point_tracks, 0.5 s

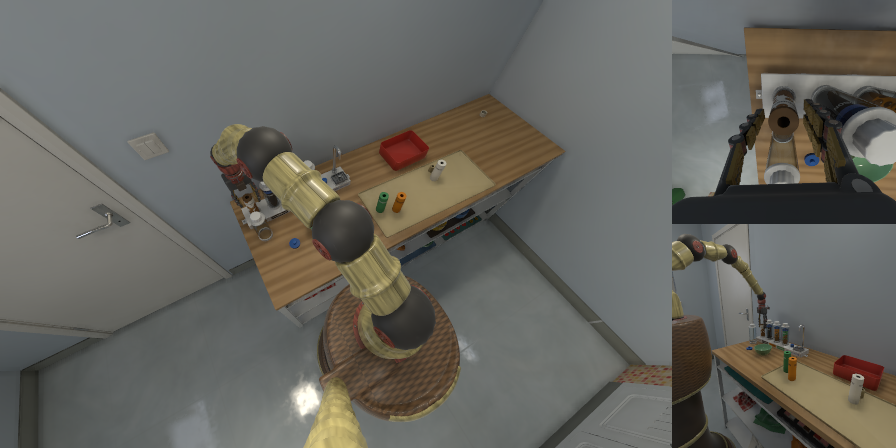R -382 -106 1085, -1 47 88, 84 -47 26, 64. Base. Camera 1054, 1 -47 -88
0: (238.4, 182.0, 0.979)
1: (238.5, 203.2, 1.074)
2: (256.4, 194.6, 1.096)
base: (0.000, 0.000, 0.000)

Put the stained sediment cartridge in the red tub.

0: (238.3, 182.0, 0.979)
1: (242.7, 201.2, 1.079)
2: (252.2, 196.6, 1.091)
